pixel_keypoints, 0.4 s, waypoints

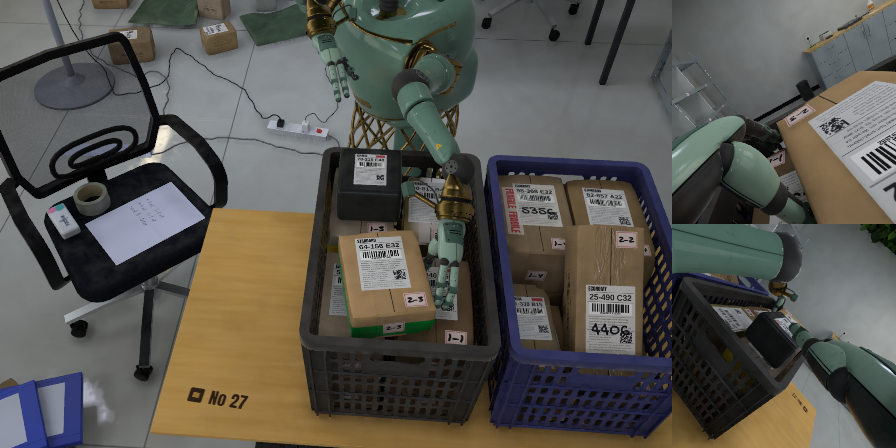R 4 -284 1383, 13 83 54, 14 52 -84, 23, tips 47 87 62, 22 118 85, 3 129 86. L 165 104 1121, -27 83 49, -15 -54 83, 81, tips 12 10 103, 17 -90 104, 3 -90 105. Camera 1160, 0 -68 -73

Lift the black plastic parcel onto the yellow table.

R492216500499295498501304502t500500500i501502497m500500500 L599507496570562500574618500t500500500i501501500
